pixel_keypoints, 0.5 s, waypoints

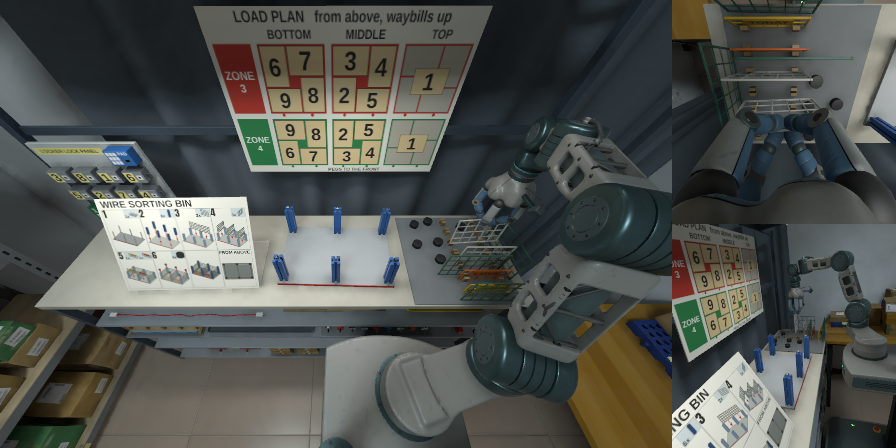R 451 -15 669, 0 65 76, -71 -54 46, 5, tips 0 -11 157, 12 0 156, 0 13 157, -13 0 157. Base. Camera 1552, 0 -65 -76

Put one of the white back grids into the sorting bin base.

R604410476592463482587460476t500513492i482500489m500480488r519500488
